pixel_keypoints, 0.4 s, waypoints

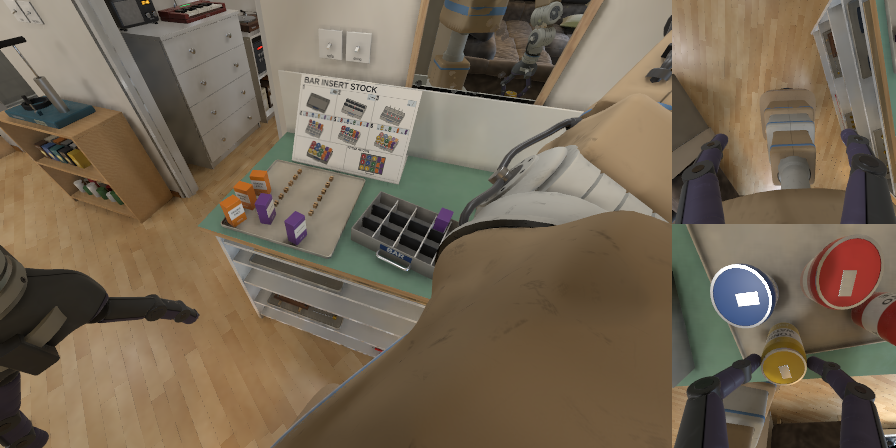R 475 102 609, -6 76 65, 89 33 -30, 51, tips 0 -34 146, 0 34 146. L -220 147 269, 0 67 74, 64 -57 51, 126, tips 0 75 146, 0 -74 147. Base. Head -50 48. Camera 609, 0 -67 -75

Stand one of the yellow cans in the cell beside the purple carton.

R740505493693557490719570499t500513497i500481496 L177646500 B500500500
